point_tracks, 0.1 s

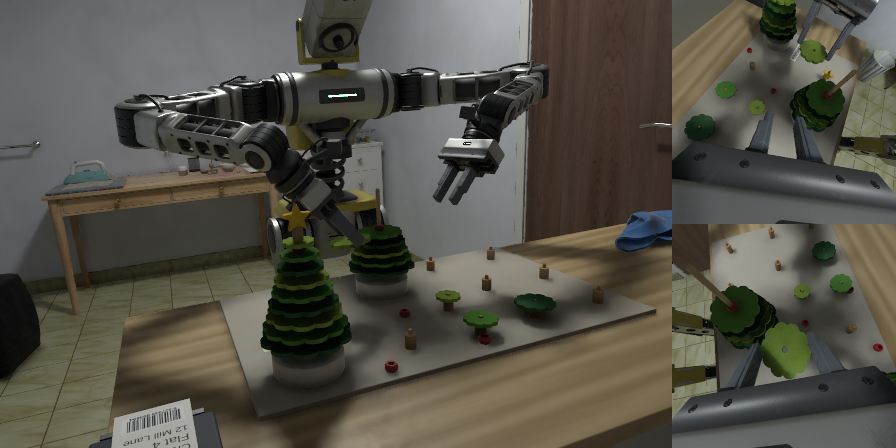R 23 18 842, 66 67 34, 31 17 -94, 63. L 210 -53 909, -52 82 -23, -60 -16 79, 29. Base. Camera 377, -6 -97 -24
0: (301.3, 185.3, 0.801)
1: (340.5, 229.1, 0.881)
2: (356.5, 238.0, 0.803)
10: (475.1, 145.1, 0.937)
11: (436.5, 193.6, 0.928)
12: (456.5, 196.4, 0.890)
base: (0.000, 0.000, 0.000)

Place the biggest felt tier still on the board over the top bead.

0: (300.7, 155.0, 0.818)
1: (336.0, 202.0, 0.899)
2: (351.9, 209.2, 0.823)
10: (475.1, 145.0, 0.937)
11: (436.6, 193.6, 0.928)
12: (456.6, 196.4, 0.890)
